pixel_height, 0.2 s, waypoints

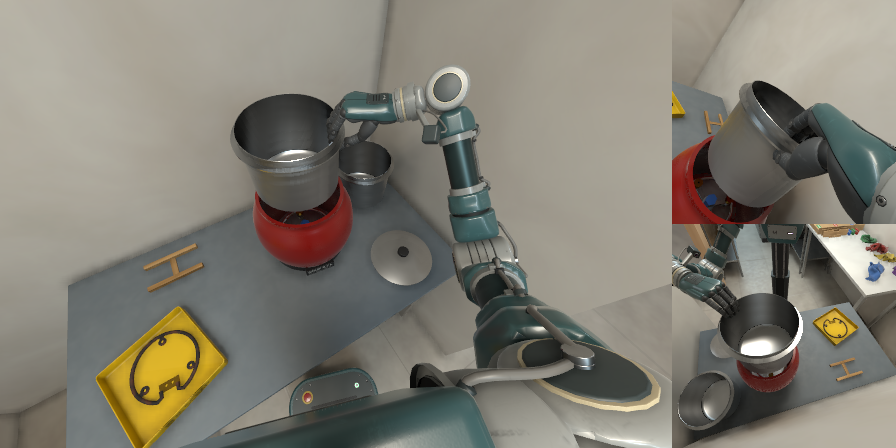R 3 347 442, -50 86 9, -86 -51 8, 0, tips 17 40 123, 22 55 124, 6 51 125, -11 53 121, -26 64 109. Base. Head -12 56. Camera 817, 0 83 56, 100 0 0

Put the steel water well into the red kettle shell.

R336147456501500502500t497538477i497476488m499486491r500495498l500498500
